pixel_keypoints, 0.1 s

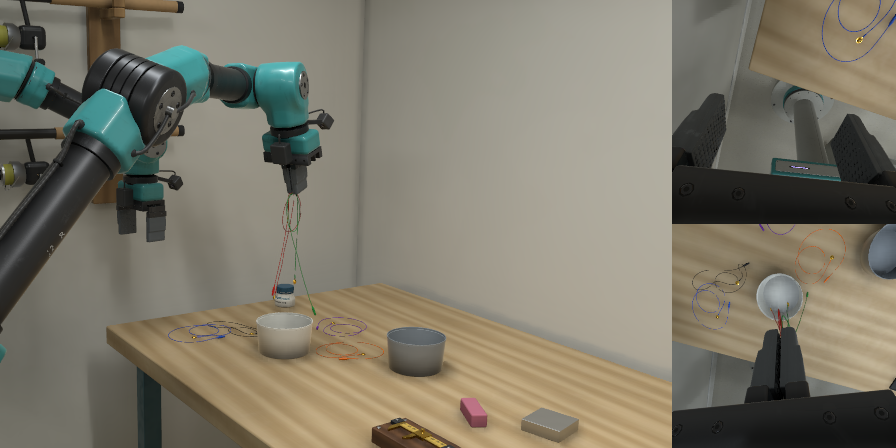R -73 -73 1498, 10 91 41, 88 11 -47, 1. L -402 16 1658, -3 98 17, 72 14 -68, 94. Camera 521, 3 -98 -17

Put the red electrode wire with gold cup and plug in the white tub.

R448346511450436512463439510 L305424500
